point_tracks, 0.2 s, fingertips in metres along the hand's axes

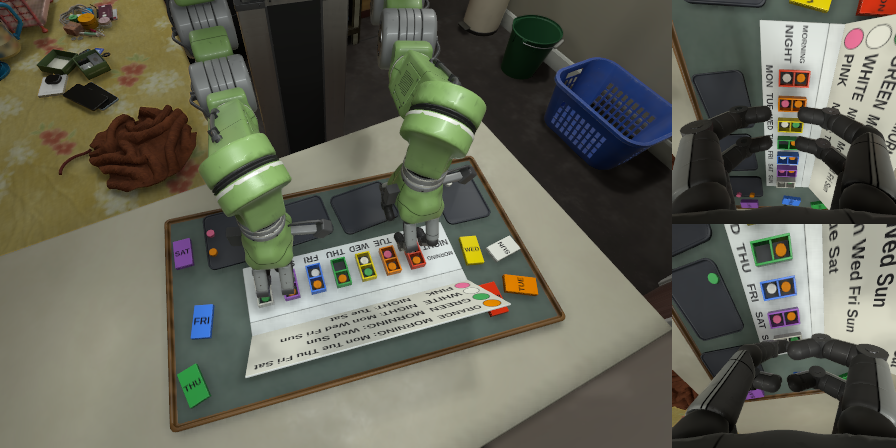R -97 72 592, 0 49 87, 11 87 -49, 0, tips 0 0 147, 18 11 108, -18 11 109, -18 -11 109. L 118 5 618, -1 48 88, 27 84 -46, 25, tips 18 21 130, 18 -20 131, -18 -20 131, -18 20 130. Base. Camera 666, 0 -49 -87
0: (266.0, 232.3, 0.488)
1: (277.6, 260.2, 0.597)
2: (278.0, 271.1, 0.588)
3 thumb: (0.000, 0.000, 0.147)
4 index: (0.018, 0.011, 0.108)
5 middle: (-0.018, 0.011, 0.109)
6 ring: (-0.018, -0.011, 0.109)
10: (416.3, 186.9, 0.513)
11: (406.8, 236.9, 0.608)
12: (397.6, 215.2, 0.628)
13 thumb: (0.018, 0.021, 0.130)
14 index: (0.018, -0.020, 0.131)
15 middle: (-0.018, -0.020, 0.131)
16 ring: (-0.018, 0.020, 0.130)
base: (0.000, 0.000, 0.000)

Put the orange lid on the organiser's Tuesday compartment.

0: (265.9, 232.2, 0.488)
1: (277.7, 260.1, 0.597)
2: (278.0, 271.1, 0.588)
3 thumb: (0.000, -0.001, 0.147)
6 ring: (-0.018, -0.011, 0.108)
10: (416.3, 186.8, 0.513)
11: (408.3, 240.5, 0.604)
12: (396.1, 211.7, 0.632)
13 thumb: (0.018, 0.033, 0.141)
14 index: (0.018, -0.033, 0.142)
15 middle: (-0.018, -0.033, 0.142)
16 ring: (-0.018, 0.033, 0.141)
